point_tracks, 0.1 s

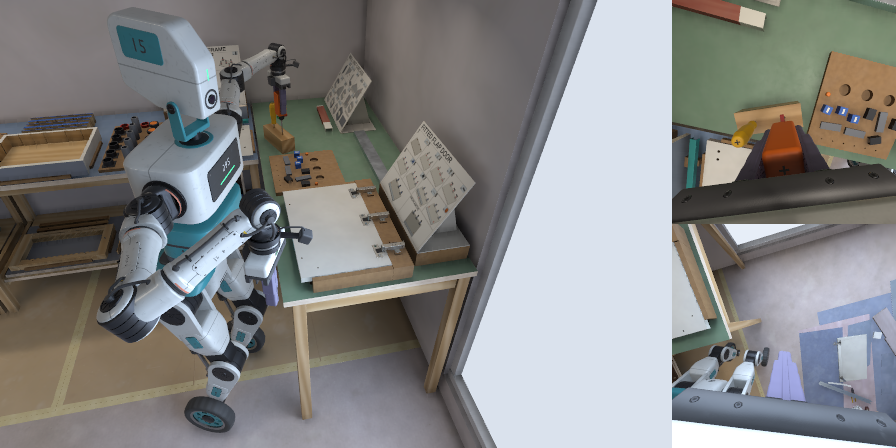R -145 170 964, -1 77 64, -19 62 -76, 0. L -253 -526 1952, -2 77 64, 56 54 -63, 42. Base. Camera 1028, 1 -77 -64
0: (265.9, 260.3, 0.887)
1: (272.4, 294.9, 0.971)
2: (269.7, 301.6, 0.956)
10: (278.0, 82.7, 1.875)
11: (283.1, 110.9, 1.932)
12: (276.7, 106.0, 1.972)
base: (0.000, 0.000, 0.000)

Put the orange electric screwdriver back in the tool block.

0: (265.9, 260.5, 0.887)
1: (272.3, 295.0, 0.971)
2: (269.6, 301.7, 0.956)
10: (278.3, 86.9, 1.888)
11: (281.3, 113.1, 1.957)
12: (279.0, 111.4, 1.971)
